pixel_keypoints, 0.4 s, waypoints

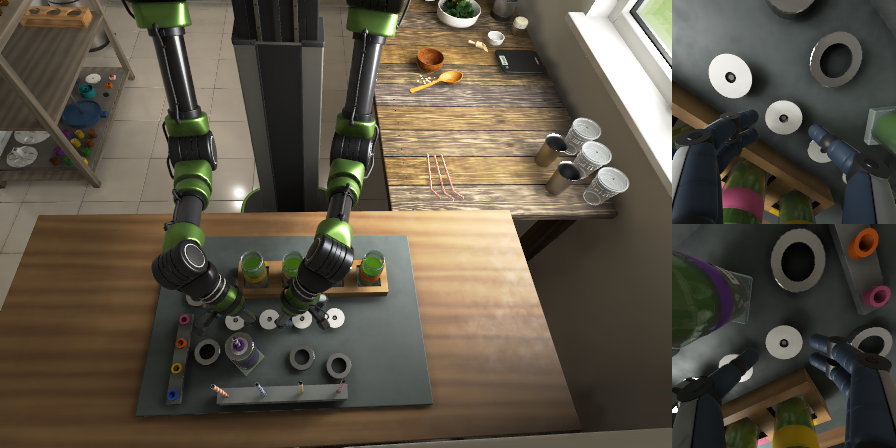R -240 216 895, -7 51 86, -92 -36 14, 55, tips 0 -36 145, 12 36 147, -12 36 146. L -82 214 908, -6 50 86, -79 50 -35, 55, tips 0 36 146, 12 -36 146, -12 -35 146. Base. Camera 1808, 6 -51 -86

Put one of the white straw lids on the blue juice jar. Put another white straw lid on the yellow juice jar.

R389613512411647511386629511t500500500i500500500m500500500 L464610512453648512477623509t500500500i500500500m500500500 B500500500
